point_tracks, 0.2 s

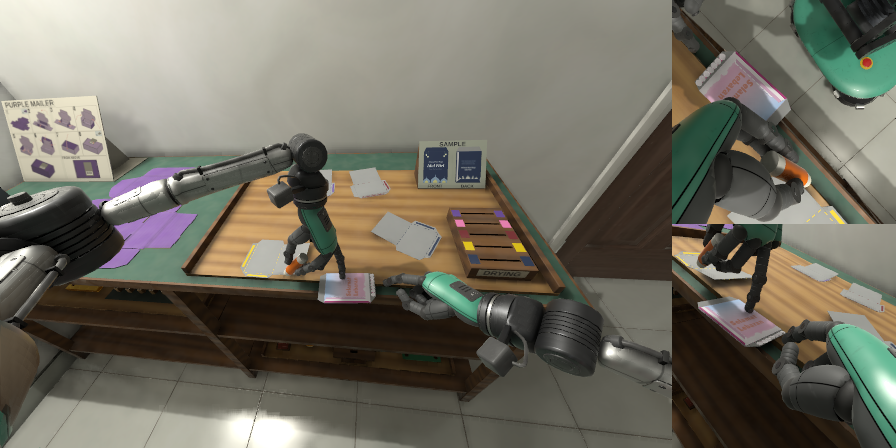R 136 164 453, -40 60 69, -39 -79 47, 0, tips 33 78 95, 29 110 121, 5 40 64, -10 38 59, -22 37 55. L -79 81 483, -57 63 53, -78 -61 -11, 12, tips 15 -31 124, 21 -59 127, 4 -58 126, -19 -141 101, -20 -37 55. Base. Head 18 29. Camera 1204, -7 -74 -67
0: (455.3, 282.7, 0.370)
1: (410.5, 315.6, 0.448)
2: (404.9, 305.3, 0.458)
3: (0.033, 0.078, 0.095)
4: (0.029, 0.110, 0.121)
5: (0.005, 0.040, 0.064)
6: (-0.010, 0.038, 0.059)
7: (-0.022, 0.037, 0.055)
10: (328.8, 225.8, 0.420)
11: (289.1, 258.6, 0.482)
12: (301.9, 268.1, 0.485)
13: (0.015, -0.031, 0.124)
14: (0.021, -0.059, 0.127)
15: (0.004, -0.058, 0.126)
16: (-0.019, -0.141, 0.101)
17: (-0.020, -0.037, 0.055)
base: (0.000, 0.000, 0.000)
head: (0.315, 0.511)

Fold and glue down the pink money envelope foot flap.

0: (453.6, 283.6, 0.374)
1: (409.5, 316.3, 0.452)
2: (403.9, 306.1, 0.461)
4: (0.029, 0.109, 0.121)
10: (329.4, 228.3, 0.425)
11: (290.6, 261.5, 0.485)
12: (298.4, 267.6, 0.488)
13: (0.017, -0.043, 0.121)
14: (0.021, -0.051, 0.124)
15: (0.004, -0.053, 0.123)
16: (-0.021, -0.136, 0.106)
